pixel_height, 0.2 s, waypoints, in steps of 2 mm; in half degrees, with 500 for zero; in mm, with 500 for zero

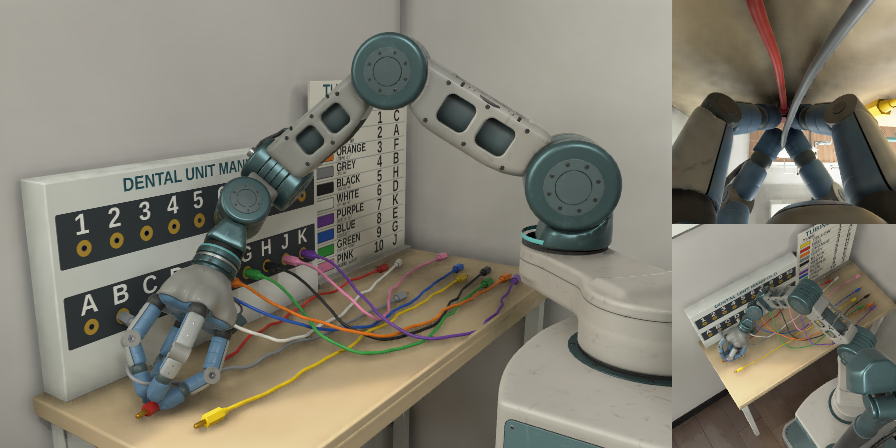R -214 367 722, -33 70 -63, 41 -50 -77, 6, tips 0 -16 156, 15 0 157, 0 9 153, -12 0 153. Camera 1212, 0 23 97, 100 1 0

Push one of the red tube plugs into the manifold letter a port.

R155393421500500499494t500520488i468500478m500476483r525500483
